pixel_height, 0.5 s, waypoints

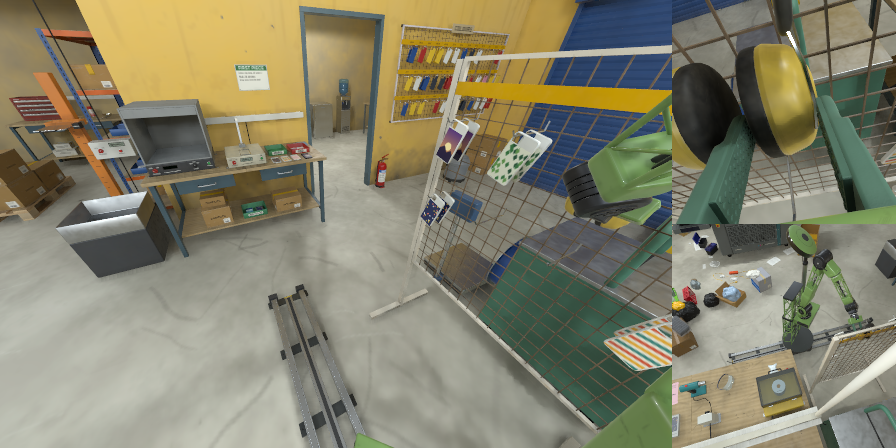R 671 273 459, 82 42 39, 43 1 -90, 46. Base. Head 18 34. Camera 741, 0 56 83, 100 0 0

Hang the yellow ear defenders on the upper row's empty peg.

R616212461500500500520 B500500500 E501499
